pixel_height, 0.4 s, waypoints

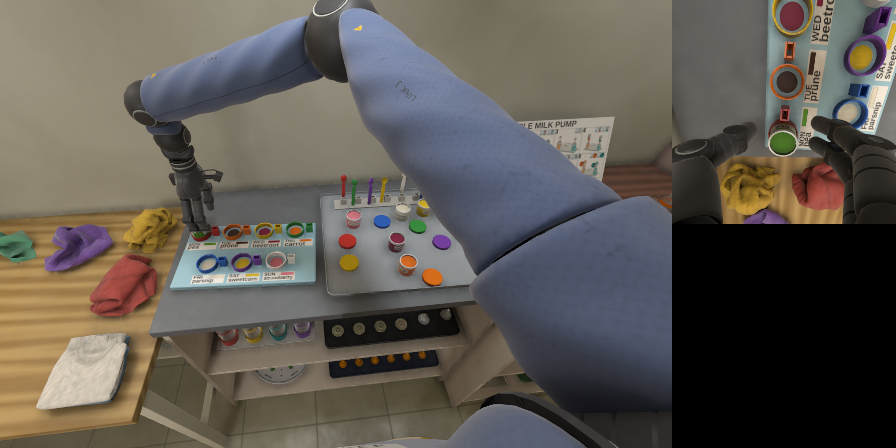R -390 617 625, -2 100 0, 6 0 -100, 69, tips 0 -47 177, 15 45 178, -15 45 178. Base. Head -15 46. Camera 720, 0 72 69, 100 0 0

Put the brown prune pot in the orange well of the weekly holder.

R255212112499500499501t500500500i500500500m500501500 B500500500
